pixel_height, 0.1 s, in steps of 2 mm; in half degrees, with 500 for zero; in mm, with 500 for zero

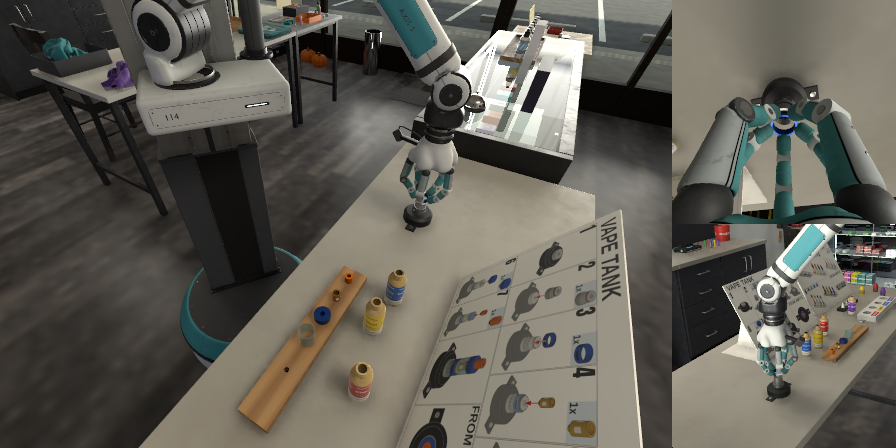R 217 476 613, -1 100 0, 99 1 -14, 26, tips 0 -20 146, 19 -6 146, 12 17 146, -13 18 146, -20 -6 146. Camera 1434, 1 69 73, 100 -1 0

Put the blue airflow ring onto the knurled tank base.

R422194477500500500485t500508496i490504495m493490494r508491494l509503495
